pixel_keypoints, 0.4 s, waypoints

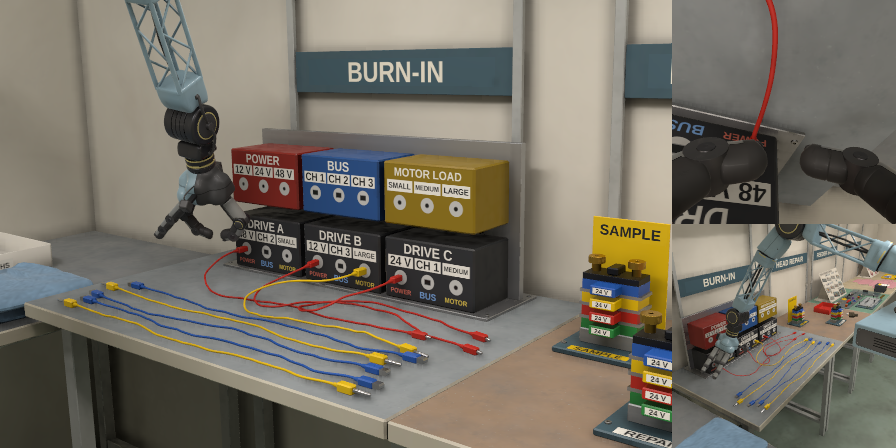R -255 29 1867, 11 83 55, -93 -12 36, 21, tips 0 -23 157, 30 125 157, 0 21 160, -30 126 156. Camera 1330, -3 -98 -20

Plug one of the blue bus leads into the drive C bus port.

R360454488375526492353525485t500499500i500500500m500500500r500500500
